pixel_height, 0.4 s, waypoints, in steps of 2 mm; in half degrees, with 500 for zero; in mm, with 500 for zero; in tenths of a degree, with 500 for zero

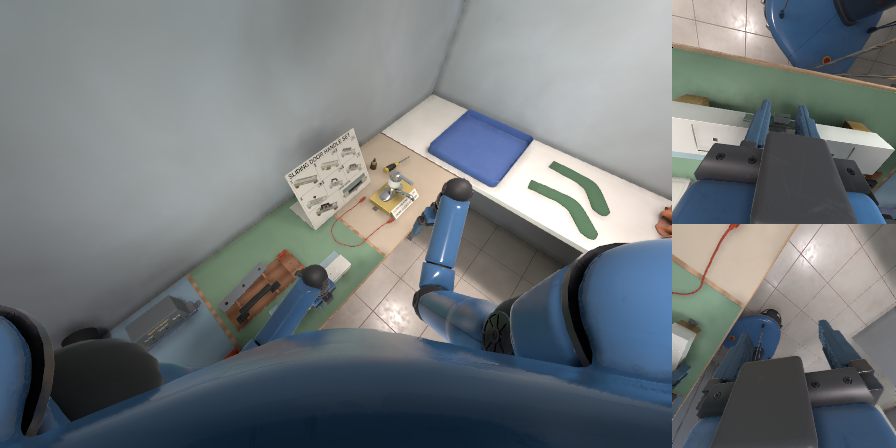R 342 716 406, 0 100 0, 100 0 10, 94. L -45 866 190, 7 99 -7, -70 0 -72, 37. Base. Camera 1684, 0 86 52, 100 0 0

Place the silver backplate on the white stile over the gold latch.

R428229484 L320298426500490501522 B500500500
